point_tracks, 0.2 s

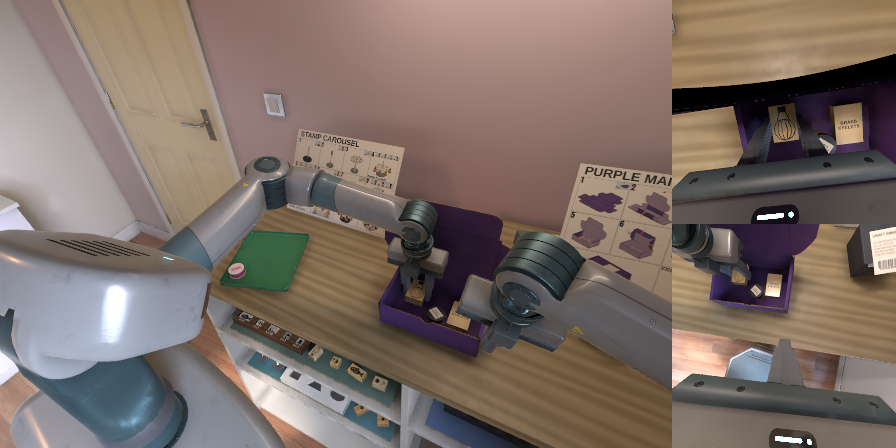R 258 201 607, 13 57 81, 87 32 -37, 0. L 208 173 919, 17 69 70, 87 24 -44, 44. Base. Camera 755, -10 -78 -62
0: (505.3, 316.1, 0.510)
1: (481.6, 339.3, 0.611)
2: (493.8, 344.5, 0.604)
10: (416.2, 262.1, 0.835)
11: (428.8, 294.9, 0.906)
12: (404.7, 286.9, 0.933)
base: (0.000, 0.000, 0.000)

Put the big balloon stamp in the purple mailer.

0: (505.3, 316.2, 0.510)
1: (481.6, 339.4, 0.610)
2: (493.8, 344.5, 0.603)
10: (415.8, 265.4, 0.841)
11: (428.2, 297.6, 0.912)
12: (404.8, 289.7, 0.939)
